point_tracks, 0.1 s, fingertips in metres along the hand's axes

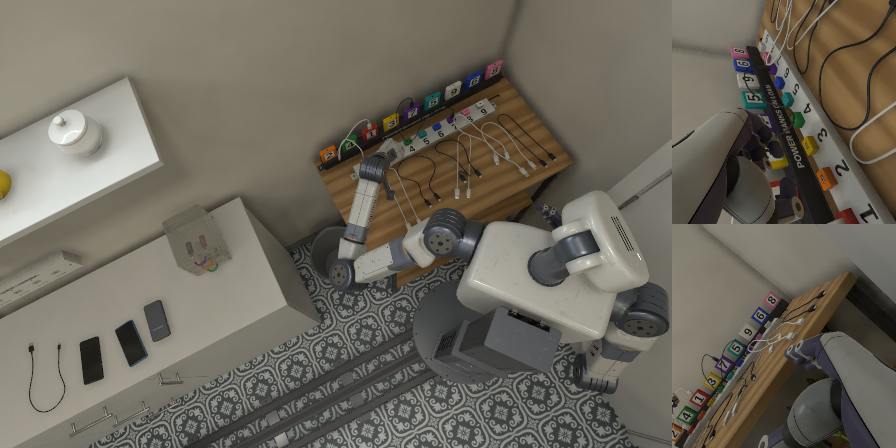R 666 -6 1413, -91 -34 22, 39 -89 23, 96, tips 15 -12 123, 21 106 124, 4 106 125, -13 107 122, -28 104 102. L 169 -233 1455, -20 -18 96, -87 49 -9, 12, tips 18 -28 106, 18 -66 108, 6 -43 74, -10 -41 65, -22 -40 59. Base. Camera 2256, -13 -31 -94
0: (573.6, 233.8, 1.386)
1: (531.0, 236.8, 1.400)
2: (541.0, 205.6, 1.426)
3 thumb: (0.015, -0.012, 0.123)
4 index: (0.021, 0.106, 0.124)
5 middle: (0.004, 0.106, 0.125)
6 ring: (-0.013, 0.107, 0.122)
7 little: (-0.028, 0.104, 0.102)
10: (396.4, 155.8, 1.339)
11: (380.5, 157.0, 1.453)
12: (388.4, 152.5, 1.456)
13 thumb: (0.018, -0.028, 0.106)
14 index: (0.018, -0.066, 0.108)
15 middle: (0.006, -0.043, 0.074)
16 ring: (-0.010, -0.041, 0.065)
17 little: (-0.022, -0.040, 0.059)
base: (0.000, 0.000, 0.000)

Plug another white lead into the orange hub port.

0: (573.6, 233.8, 1.386)
1: (531.0, 236.9, 1.400)
2: (541.0, 205.7, 1.426)
10: (398.3, 165.9, 1.328)
11: (386.5, 173.9, 1.447)
12: (394.6, 169.7, 1.449)
13 thumb: (0.017, -0.028, 0.106)
14 index: (0.017, -0.067, 0.108)
15 middle: (0.006, -0.043, 0.073)
16 ring: (-0.010, -0.040, 0.066)
17 little: (-0.021, -0.039, 0.059)
